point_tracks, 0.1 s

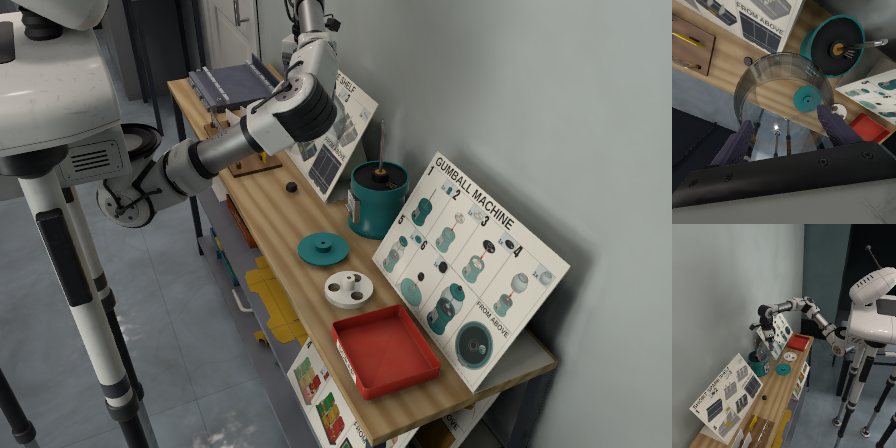R -57 -295 1315, 0 80 60, 91 25 -34, 89. Camera 909, 0 -80 -60
0: (308.0, 39.7, 1.243)
1: (288.3, 88.2, 1.333)
2: (331.4, 96.6, 1.296)

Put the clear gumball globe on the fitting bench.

0: (296.7, 62.5, 1.274)
1: (277.9, 107.8, 1.367)
2: (320.4, 117.8, 1.325)
